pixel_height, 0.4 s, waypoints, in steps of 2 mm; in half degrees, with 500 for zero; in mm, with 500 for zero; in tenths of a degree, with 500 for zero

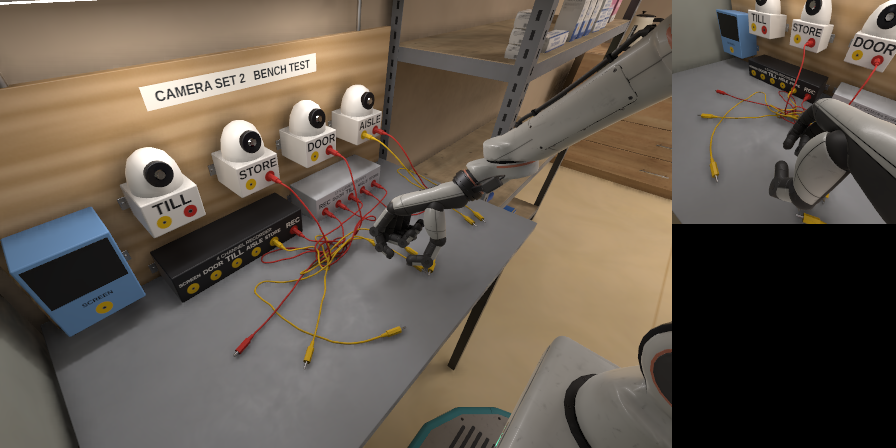R 134 482 473, -22 89 -39, -88 -1 48, 11, tips 24 43 154, 25 90 157, 9 62 105, -14 57 94, -30 55 85. Base. Camera 1344, 0 63 78, 100 0 0

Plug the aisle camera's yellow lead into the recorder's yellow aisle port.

R439247417500496499501t500500500i500500500m500501500r500500500l500500499
